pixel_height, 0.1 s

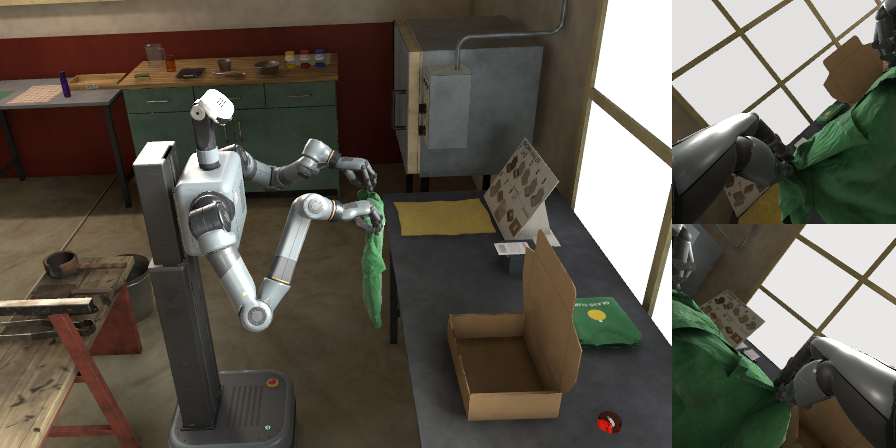R 74 921 1634, 49 86 13, 83 -50 23, 0, tips 15 42 124, 24 53 125, 6 55 126, -13 48 121. L 71 921 1911, 49 86 -13, -83 50 22, 0, tips 15 -40 124, 24 -54 126, 6 -55 124, -13 -48 121. Base. Camera 1210, -2 48 87, 100 4 0

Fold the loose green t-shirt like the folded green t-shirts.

R372227289t507534482i498478489m500486493r500500500 L367187289t507467483i498524489m500509496r500500500 B500500500
